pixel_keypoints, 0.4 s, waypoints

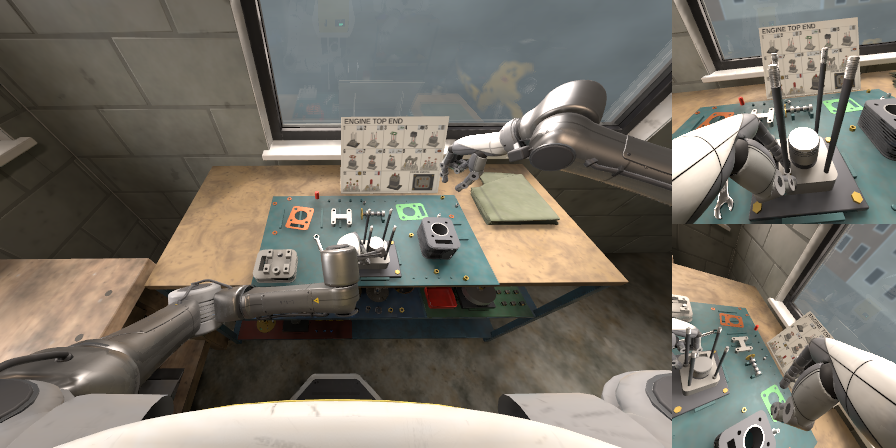R 295 -106 567, 0 64 77, -57 -63 52, 12, tips 15 31 134, 16 71 135, 7 47 80, -11 44 71. L 90 100 690, 46 50 73, 24 72 -65, 5, tips 16 -34 135, 18 -64 136, 7 -47 73, -11 -45 64. Base. Head 0 50. Camera 666, 0 -64 -77

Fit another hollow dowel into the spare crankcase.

R637370500619440504610432497t500500500i500500500m500500500r500500500 L511521498529554494526540503t500504500i498489499m500500503r500501507 B500500500
